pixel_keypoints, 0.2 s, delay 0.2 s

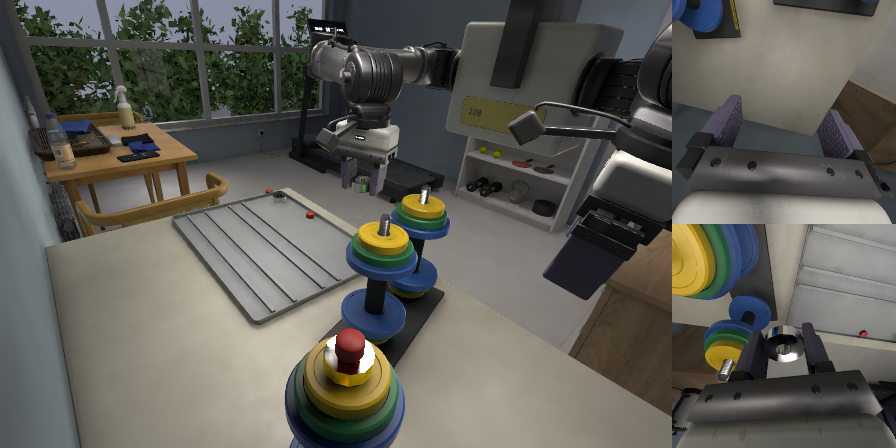R 48 -74 607, -5 87 48, -87 -28 41, 43. L 241 29 332, -18 80 57, 66 -33 67, 94. Base. Camera 479, 6 -88 -48

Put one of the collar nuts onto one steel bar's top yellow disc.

R556318295562449318529438313 L834370499 B500500500
